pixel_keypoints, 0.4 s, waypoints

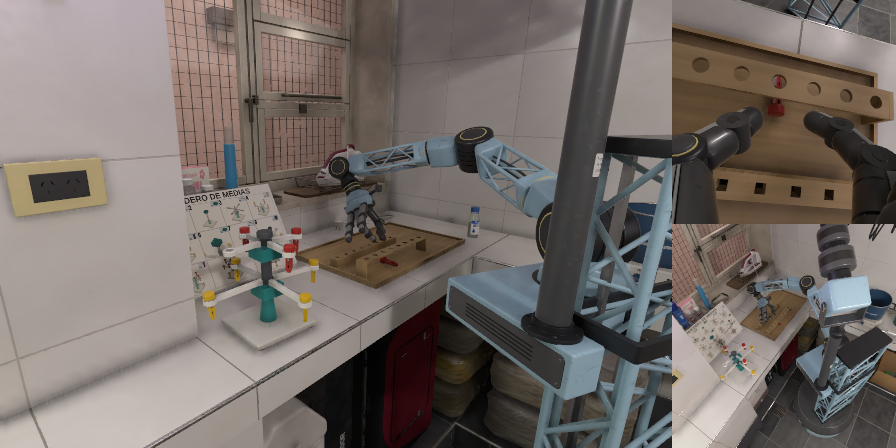R 141 40 1341, 42 86 -27, -60 4 -80, 37, tips 0 -31 176, 30 125 157, 0 29 178, -30 125 157. Base. Camera 503, 1 -96 -27

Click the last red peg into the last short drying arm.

R524485506543528503536530510t500500500i500499501m500499500r500499501 B500500500
